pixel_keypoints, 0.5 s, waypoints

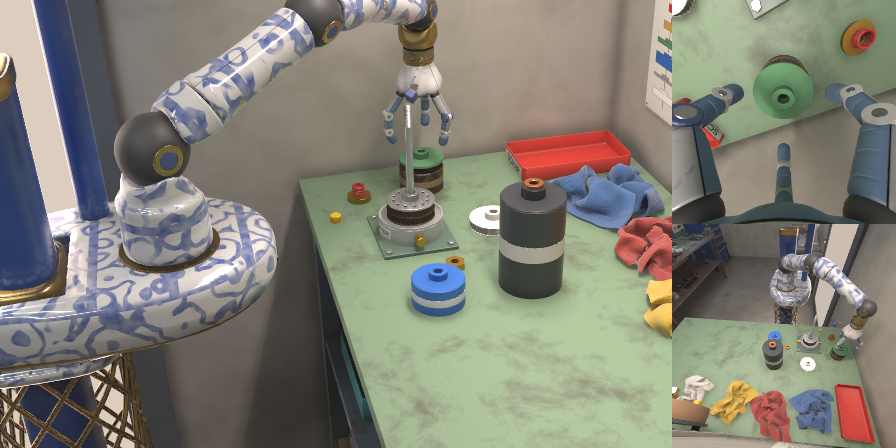R 168 -184 1933, 7 86 50, -72 -31 62, 97, tips 0 -56 147, 49 29 147, -49 28 147. Base. Camera 926, -7 -87 -49

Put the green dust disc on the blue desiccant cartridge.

R581277500599369505566353495t500511500i481489500m519489500 B500500500
